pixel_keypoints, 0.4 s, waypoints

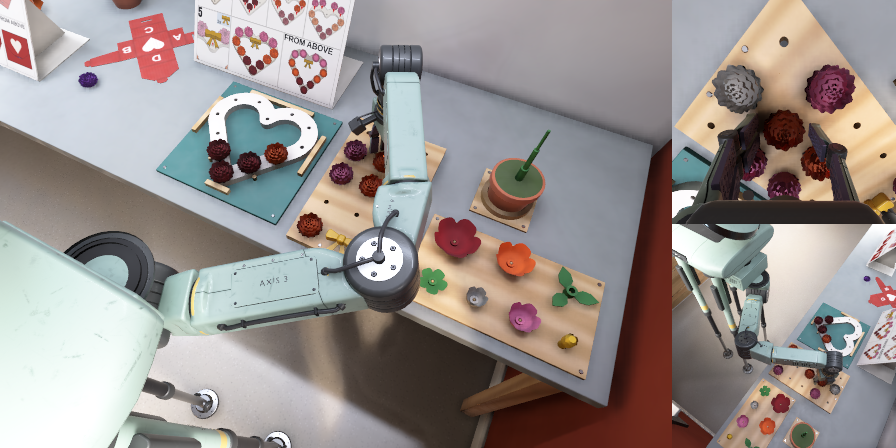R 109 -146 910, 1 49 87, 31 83 -46, 63. Base. Camera 1590, -1 -49 -87

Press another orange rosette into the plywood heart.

R554346505542386500553419510 B500500500
